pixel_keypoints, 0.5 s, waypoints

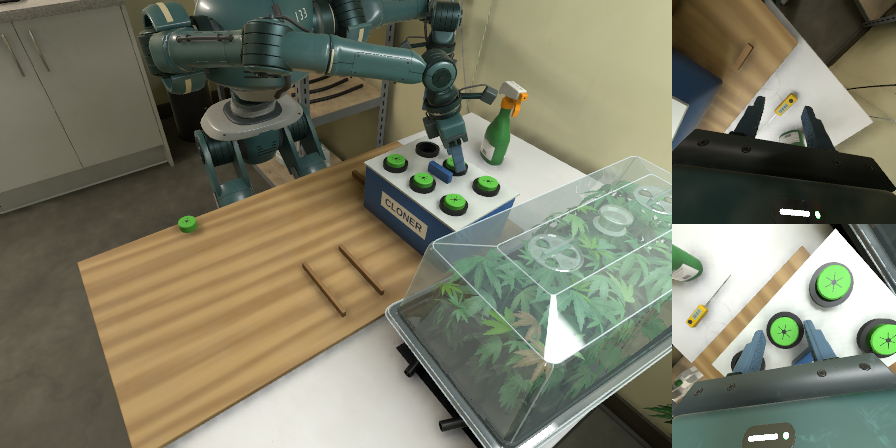R 257 -144 898, 36 65 67, 6 70 -71, 54. L 250 -326 1104, -1 72 70, 45 -62 64, 52. Base. Camera 681, 1 -73 -68

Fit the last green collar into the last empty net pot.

R574311463583369470593398468 L601248500 B500500500
